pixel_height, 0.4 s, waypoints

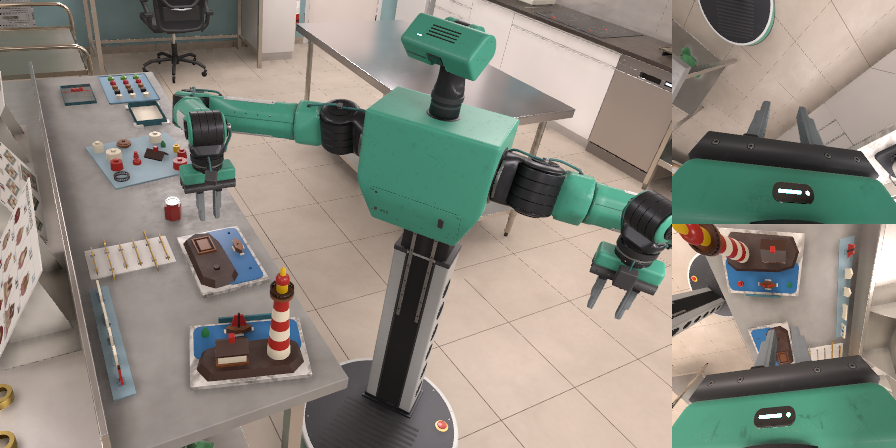R -218 714 1048, 0 100 -1, -90 0 -44, 22. L 584 674 784, -2 100 1, 88 2 -47, 40. Base. Camera 1085, 6 56 82, 100 -10 0

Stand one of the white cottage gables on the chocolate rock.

R163259254500499500500 L605305411 B500500500
